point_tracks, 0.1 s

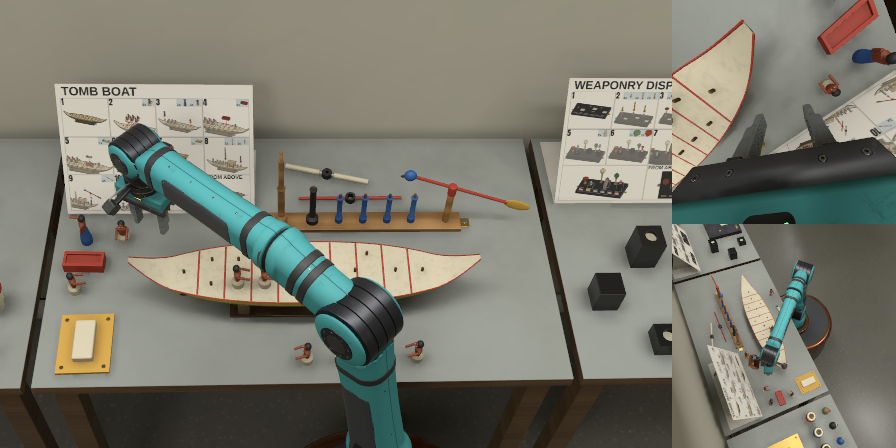R -384 -4 1915, -4 60 80, -90 -38 24, 52. Camera 1696, 5 -59 -81
0: (142.8, 184.8, 1.819)
1: (165.0, 227.6, 1.907)
2: (135.6, 214.7, 1.924)

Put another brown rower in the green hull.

0: (118.7, 177.6, 1.854)
1: (143.5, 215.9, 1.948)
2: (110.4, 210.9, 1.952)
